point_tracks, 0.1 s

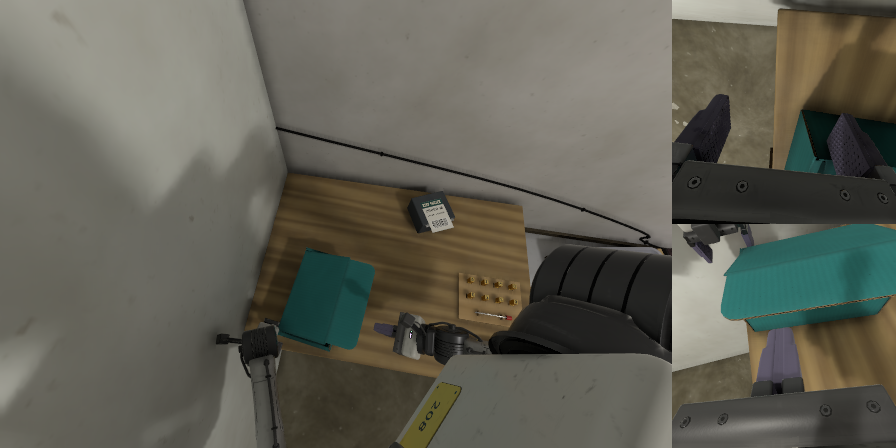R 116 271 765, -85 -4 52, 28 -88 39, 0. L -199 334 829, -16 35 92, 28 -88 39, 94. Base. Head -49 66. Camera 980, 0 -41 -91
0: (426.7, 338.9, 0.702)
1: (378.8, 331.7, 0.761)
2: (380.5, 323.8, 0.769)
10: (261.1, 343.0, 0.719)
11: (271.4, 321.7, 0.851)
12: (256.1, 363.7, 0.807)
base: (0.000, 0.000, 0.000)
head: (-0.851, 1.151)

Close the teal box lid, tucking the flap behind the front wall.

0: (420.8, 338.4, 0.700)
1: (373.4, 330.9, 0.760)
2: (375.2, 322.9, 0.768)
10: (261.3, 342.5, 0.720)
11: (271.5, 321.4, 0.853)
12: (256.2, 363.3, 0.808)
